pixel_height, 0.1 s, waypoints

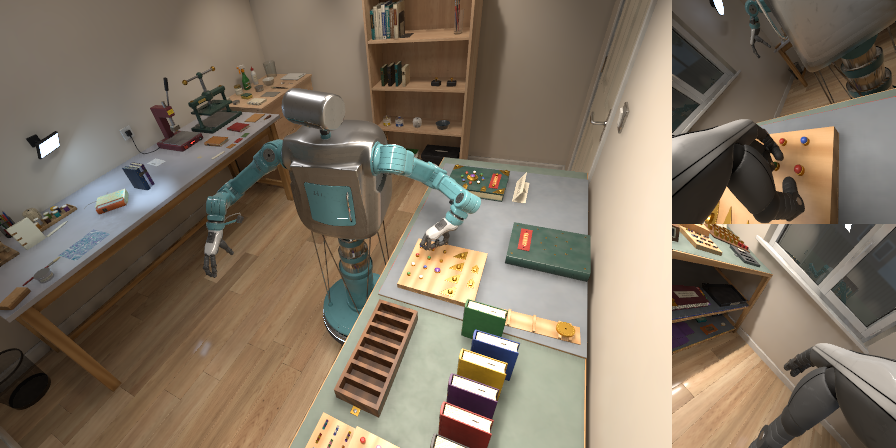R -577 886 921, 0 100 0, -37 0 -93, 96, tips 15 -12 123, 21 106 124, 4 106 125. L 229 966 955, -3 100 -1, 96 3 29, 16, tips 17 -25 106, 17 -69 107, 6 -44 75. Base. Camera 1014, -10 63 77, 99 15 0

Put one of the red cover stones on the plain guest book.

R221262129 L433248046500499500498t500498500i501502500m500500500 B500500500
